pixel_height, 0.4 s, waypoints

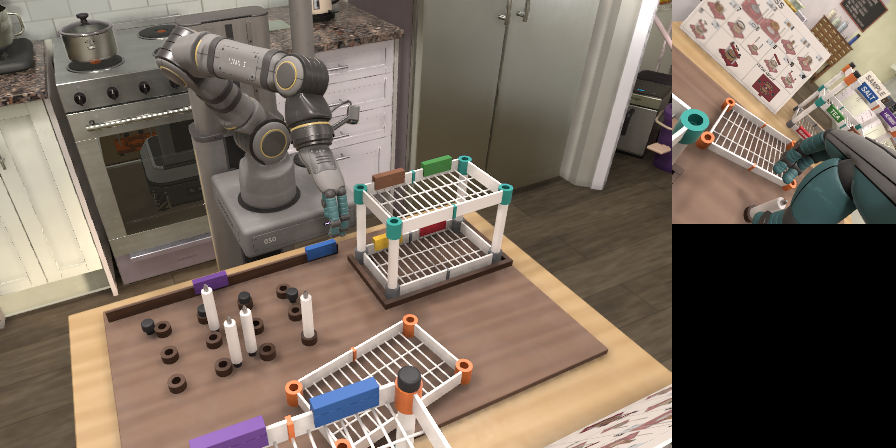R -20 470 679, 0 100 0, 26 0 -96, 38, tips 13 14 104, 20 65 106, 6 65 105. Base. Camera 663, -2 57 82, 100 3 0

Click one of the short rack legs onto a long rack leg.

R302280137500504500501t500499500i500500500m500501500 B500500500
